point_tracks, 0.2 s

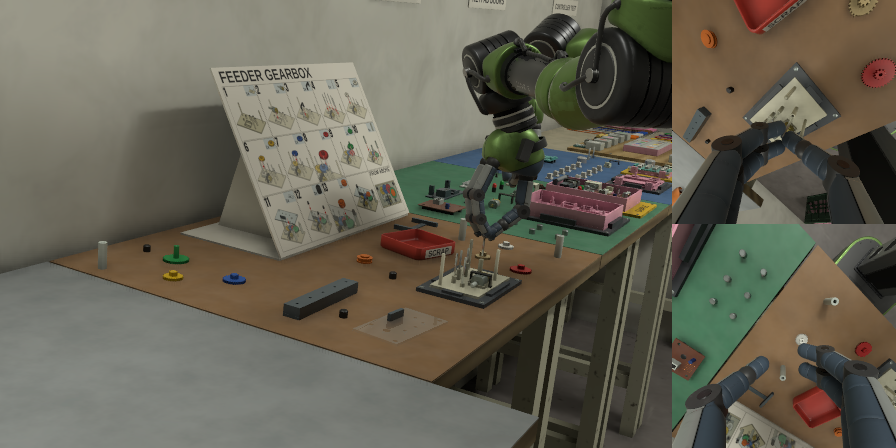R 301 -83 1529, -8 97 25, 25 26 -93, 31, tips 0 -25 146, 12 23 147, -12 23 146. L 218 6 1294, -32 95 0, 92 31 23, 0, tips 0 7 145, 12 -7 146, -12 -5 146. Base. Camera 391, 9 -96 -25
0: (522.3, 103.1, 1.500)
1: (506.7, 171.0, 1.553)
2: (519.6, 177.2, 1.506)
3: (0.000, -0.025, 0.146)
4: (0.012, 0.023, 0.147)
5: (-0.012, 0.023, 0.146)
10: (514.5, 147.4, 1.294)
11: (493.6, 229.1, 1.296)
12: (481.3, 224.8, 1.291)
13: (0.000, 0.007, 0.145)
14: (0.012, -0.007, 0.146)
15: (-0.012, -0.005, 0.146)
base: (0.000, 0.000, 0.000)

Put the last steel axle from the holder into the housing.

0: (522.3, 103.1, 1.500)
1: (506.7, 171.0, 1.553)
2: (519.6, 177.3, 1.506)
10: (514.4, 149.0, 1.296)
11: (493.6, 230.6, 1.298)
12: (481.3, 226.3, 1.293)
13: (0.000, 0.006, 0.145)
14: (0.012, -0.005, 0.146)
